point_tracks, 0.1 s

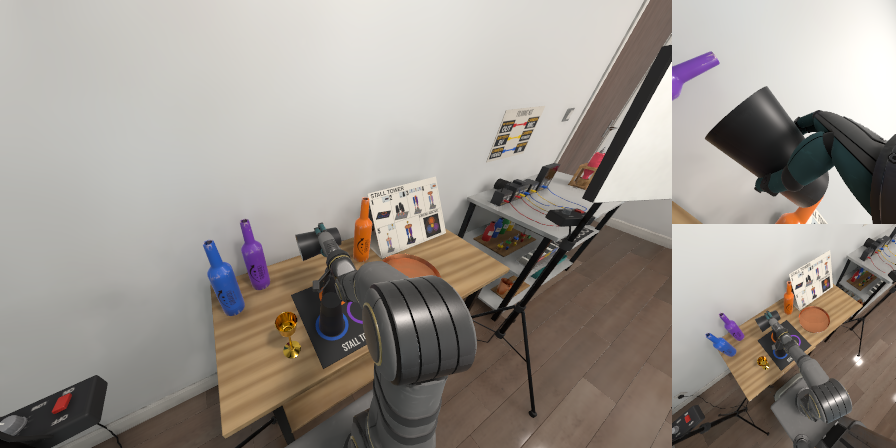R -46 53 706, -22 2 98, -28 -96 -4, 61, tips 14 2 104, 18 76 105, 4 75 105. Base. Camera 707, 0 -83 -56
0: (327.4, 242.2, 0.589)
1: (323.9, 252.2, 0.708)
2: (316.7, 227.5, 0.705)
3: (0.014, 0.002, 0.104)
4: (0.018, 0.076, 0.105)
5: (0.004, 0.075, 0.105)
base: (0.000, 0.000, 0.000)

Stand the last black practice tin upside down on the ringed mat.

0: (338.4, 247.3, 0.585)
1: (336.1, 250.0, 0.707)
2: (324.8, 232.7, 0.697)
3: (0.017, 0.045, 0.096)
4: (0.017, 0.046, 0.101)
5: (0.004, 0.058, 0.102)
